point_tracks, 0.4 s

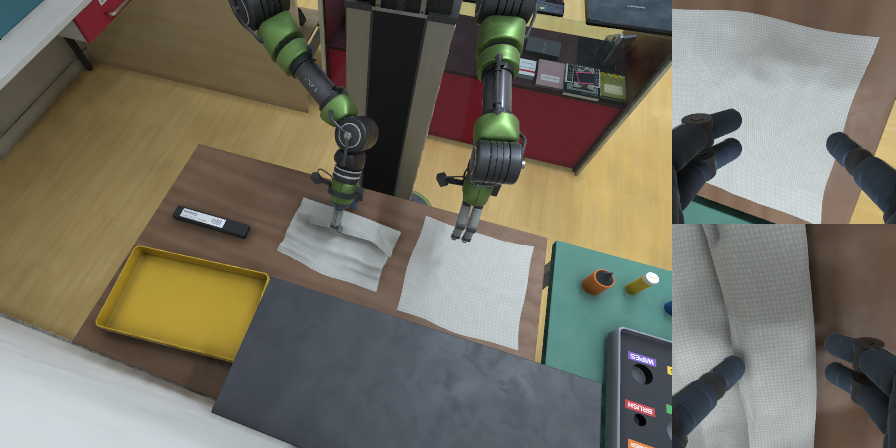R 22 -22 1001, 3 48 88, 38 -81 44, 56, tips 0 -37 146, 12 37 147, -12 37 147. L 285 0 905, -6 69 72, 30 -68 67, 60, tips 0 39 146, 12 -38 146, -12 -38 147. Base. Camera 902, -2 -48 -88
0: (343.5, 187.3, 0.895)
1: (338.0, 226.7, 0.984)
2: (349.5, 202.1, 1.017)
3: (0.000, -0.037, 0.146)
4: (0.012, 0.037, 0.147)
5: (-0.012, 0.037, 0.147)
10: (477.8, 182.1, 0.819)
11: (462.7, 211.2, 0.932)
12: (459.7, 235.2, 0.878)
13: (0.000, 0.039, 0.146)
14: (0.012, -0.038, 0.146)
15: (-0.012, -0.038, 0.147)
base: (0.000, 0.000, 0.000)

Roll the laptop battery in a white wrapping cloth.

0: (343.4, 190.8, 0.908)
1: (338.0, 229.5, 0.996)
2: (349.3, 205.0, 1.030)
3: (0.000, -0.038, 0.146)
4: (0.012, 0.036, 0.147)
5: (-0.012, 0.036, 0.147)
10: (477.8, 182.2, 0.819)
11: (462.7, 211.1, 0.932)
12: (459.7, 235.3, 0.878)
13: (0.000, 0.039, 0.145)
14: (0.012, -0.037, 0.146)
